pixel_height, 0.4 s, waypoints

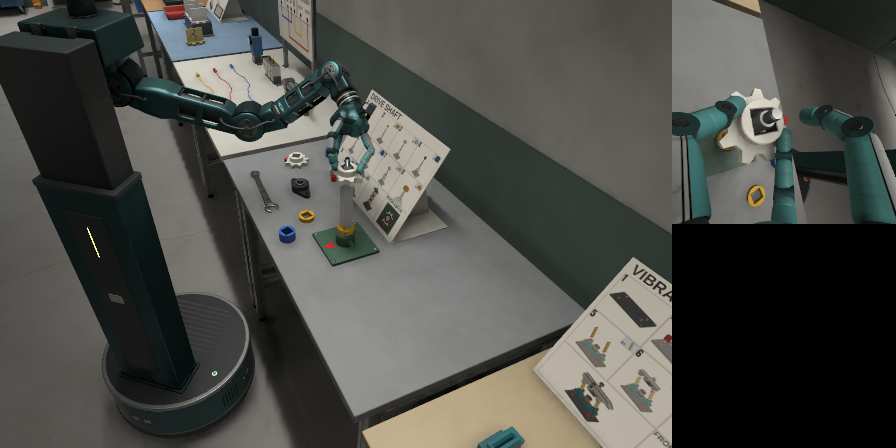R 12 585 988, -24 58 -78, -97 -16 18, 45, tips 0 -53 152, 24 14 153, -10 6 154. Base. Camera 839, 1 62 79, 100 -1 0

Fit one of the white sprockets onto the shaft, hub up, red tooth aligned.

R337194161500500500485t500508499i500500500m506496497 B500500500
